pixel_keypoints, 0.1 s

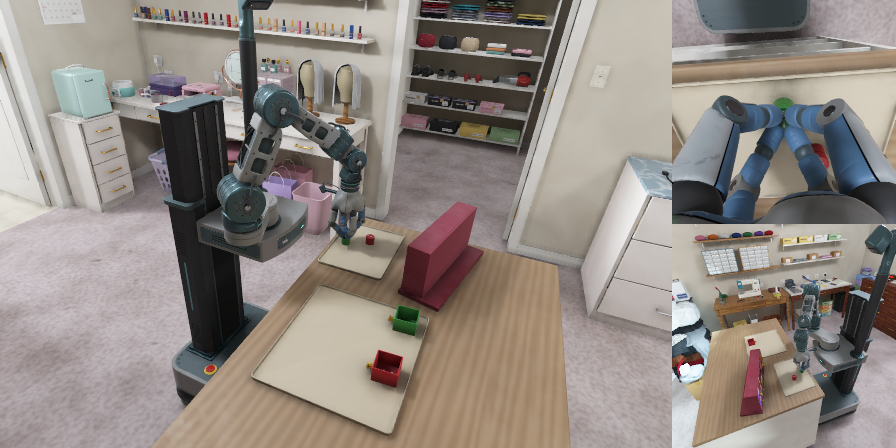R 36 27 1350, -5 86 50, 95 -11 28, 10, tips 0 -16 157, 15 0 159, 0 14 158, -14 0 158. Base. Camera 744, 5 -87 -50

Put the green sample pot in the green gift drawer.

R512464501506512502512511500t500504498i488500495m500492496r511500495
